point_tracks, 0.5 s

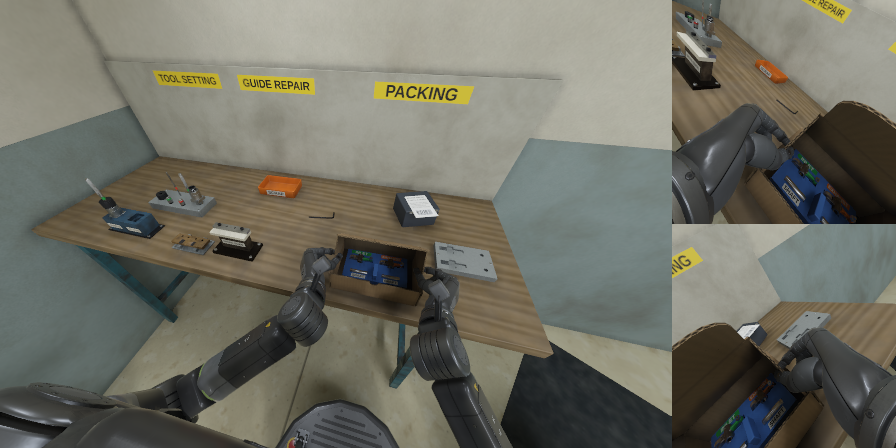R 213 118 561, -27 -29 92, 95 -21 21, 0, tips 16 40 124, 16 55 125, 6 45 62, -10 43 56, -22 42 51. L 0 82 601, 65 -13 74, 70 49 -52, 0, tips 16 -38 124, 16 -53 125, 6 -45 63, -10 -43 56, -22 -41 51. Base. Head 14 42. Camera 561, -1 -73 -69
0: (456.6, 299.2, 0.451)
1: (416.4, 271.3, 0.559)
2: (423.3, 269.2, 0.563)
3: (0.016, 0.040, 0.124)
4: (0.016, 0.055, 0.125)
5: (0.006, 0.045, 0.062)
6: (-0.010, 0.043, 0.056)
7: (-0.022, 0.042, 0.051)
10: (300.4, 265.8, 0.511)
11: (337.4, 255.6, 0.595)
12: (332.3, 251.4, 0.606)
13: (0.016, -0.038, 0.124)
14: (0.016, -0.053, 0.125)
15: (0.006, -0.045, 0.063)
16: (-0.010, -0.043, 0.056)
17: (-0.022, -0.041, 0.051)
base: (0.000, 0.000, 0.000)
head: (0.243, 0.735)

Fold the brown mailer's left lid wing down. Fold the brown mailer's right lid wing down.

0: (456.3, 299.0, 0.453)
1: (416.0, 271.4, 0.560)
2: (422.9, 269.3, 0.565)
3: (0.017, 0.050, 0.121)
4: (0.018, 0.046, 0.122)
6: (-0.010, 0.044, 0.056)
10: (300.7, 266.1, 0.513)
11: (338.2, 256.5, 0.596)
12: (331.9, 251.4, 0.608)
13: (0.016, -0.031, 0.124)
14: (0.015, -0.062, 0.125)
15: (0.006, -0.044, 0.065)
16: (-0.010, -0.043, 0.057)
17: (-0.022, -0.041, 0.052)
